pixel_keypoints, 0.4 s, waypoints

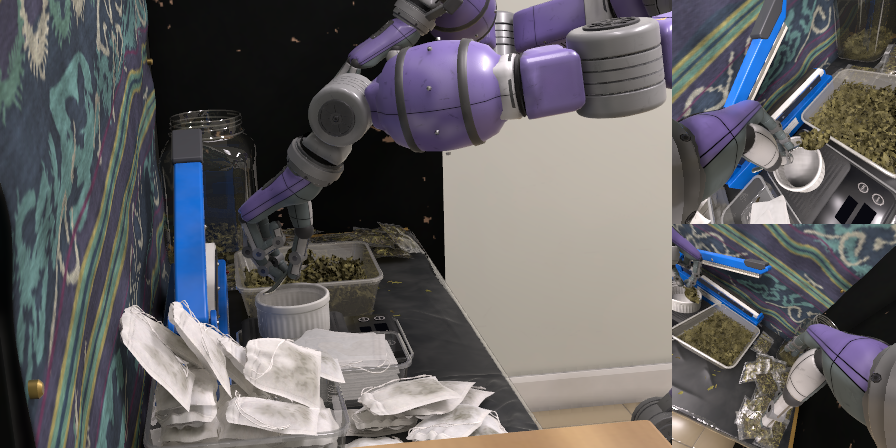R 61 -161 1598, 5 96 26, -99 7 -9, 96, tips 15 -12 123, 21 106 124, 4 106 125, -13 107 122. L -60 53 1302, 13 93 34, 95 -2 -30, 2, tips 14 -38 124, 23 -54 126, 6 -55 125, -10 -43 56. Camera 501, -5 -96 -26

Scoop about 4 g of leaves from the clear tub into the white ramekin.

R537212500 L432429469449581462434580460t502488496i499506498m499505498r500500500
